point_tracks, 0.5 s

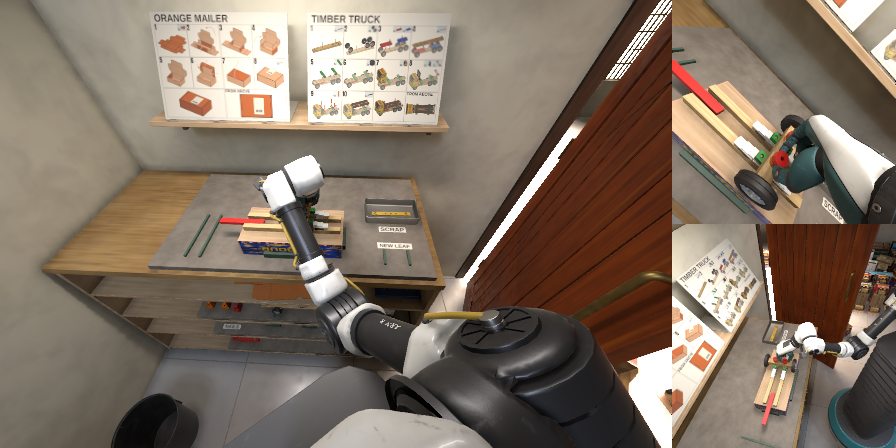R -100 -41 740, -1 70 72, -16 -71 69, 9, tips 14 29 124, 15 63 125, 7 44 68, -10 40 60, -21 40 54. Base. Head -33 46. Camera 689, 0 -69 -72
0: (298.3, 176.5, 0.654)
1: (302.4, 212.7, 0.730)
2: (301.8, 206.2, 0.750)
3: (0.014, 0.029, 0.124)
4: (0.015, 0.063, 0.125)
5: (0.007, 0.044, 0.068)
6: (-0.010, 0.040, 0.060)
7: (-0.021, 0.040, 0.054)
base: (0.000, 0.000, 0.000)
head: (-0.567, 0.800)

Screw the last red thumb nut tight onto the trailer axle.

0: (298.0, 176.9, 0.653)
1: (299.2, 210.9, 0.735)
2: (305.0, 208.4, 0.743)
3: (0.015, 0.030, 0.124)
4: (0.015, 0.062, 0.125)
5: (0.007, 0.044, 0.066)
6: (-0.010, 0.041, 0.058)
7: (-0.021, 0.040, 0.053)
